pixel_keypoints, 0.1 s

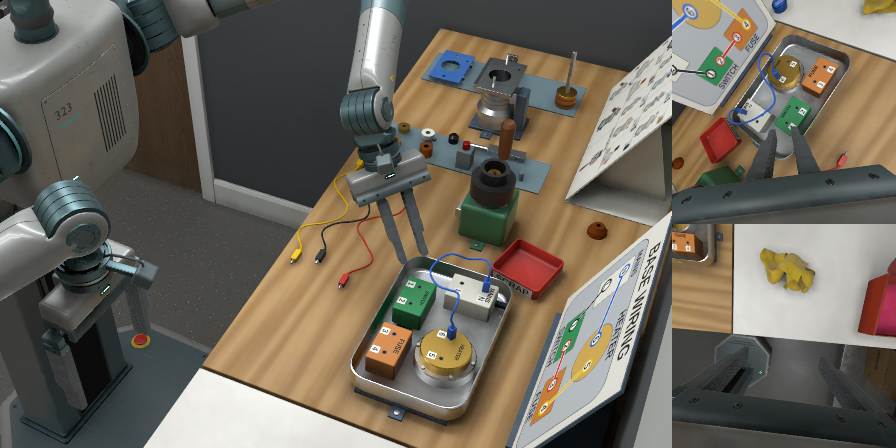R -300 182 1241, 0 73 69, -46 61 -64, 128. L 130 47 1600, 31 88 37, -93 36 -9, 27. Base. Camera 1245, 0 -73 -69

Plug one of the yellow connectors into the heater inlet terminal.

L545420515549511529574499525 B500500500
